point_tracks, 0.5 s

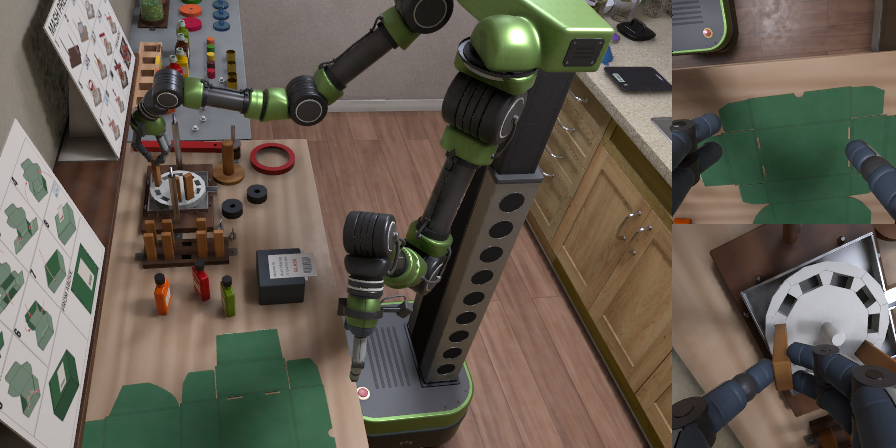R -490 -179 1604, -6 71 70, 99 15 -8, 8, tips 0 -14 145, 12 11 147, -12 11 147. L 34 225 1080, -9 71 69, -2 70 -72, 90, tips 0 54 145, 12 -53 147, -12 -53 147. Base. Camera 1170, 9 -71 -69
0: (146.3, 119.5, 1.521)
1: (148.7, 155.9, 1.605)
2: (158.6, 157.4, 1.603)
3: (0.000, -0.014, 0.145)
4: (0.012, 0.011, 0.147)
5: (-0.012, 0.011, 0.147)
10: (361.9, 306.2, 0.996)
11: (353.9, 373.6, 1.040)
12: (353.7, 322.2, 1.119)
13: (0.000, 0.054, 0.145)
14: (0.012, -0.053, 0.147)
15: (-0.012, -0.053, 0.147)
base: (0.000, 0.000, 0.000)

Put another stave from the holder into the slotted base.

0: (146.5, 122.3, 1.527)
1: (150.3, 158.7, 1.611)
2: (157.4, 159.7, 1.610)
3: (0.000, -0.004, 0.141)
4: (0.012, 0.002, 0.143)
5: (-0.012, 0.003, 0.144)
10: (361.7, 306.3, 0.996)
11: (353.8, 373.7, 1.040)
12: (353.6, 322.3, 1.119)
13: (0.000, 0.055, 0.145)
14: (0.012, -0.053, 0.146)
15: (-0.012, -0.053, 0.146)
